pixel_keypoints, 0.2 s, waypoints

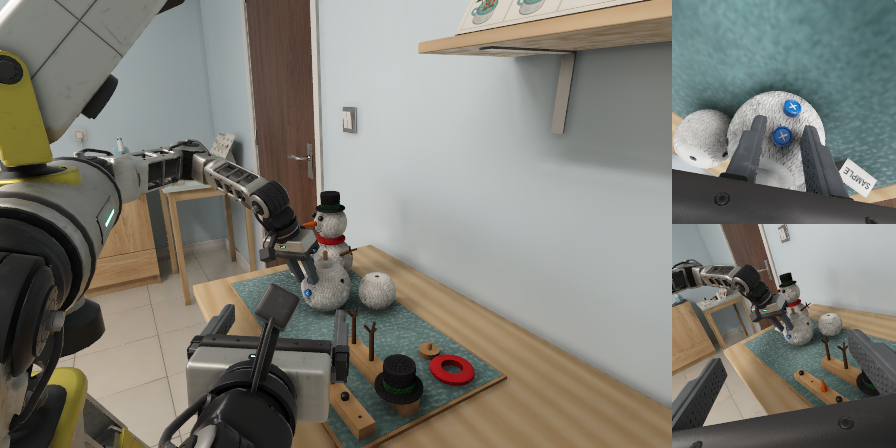R -56 103 423, 4 -25 97, 100 4 -3, 110. L -66 121 893, 32 82 48, -81 -3 59, 32. Base. Camera 498, -2 -95 -31

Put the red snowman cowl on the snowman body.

L446507489 B500500500
